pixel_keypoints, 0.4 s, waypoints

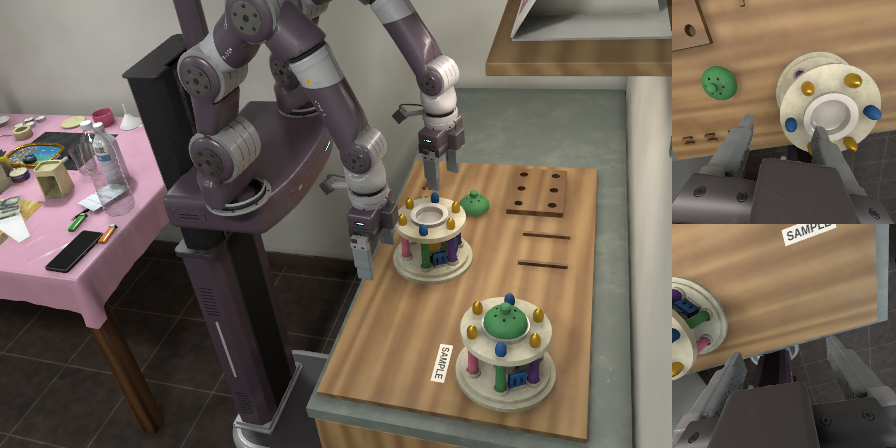R 75 57 1209, 14 80 59, -42 59 -69, 94. L 226 -103 1381, 15 80 58, -63 53 -57, 67. Base. Camera 944, -14 -80 -58

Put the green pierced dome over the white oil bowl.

R532465500551517500527574500 L627340563626420567631403554 B500500500
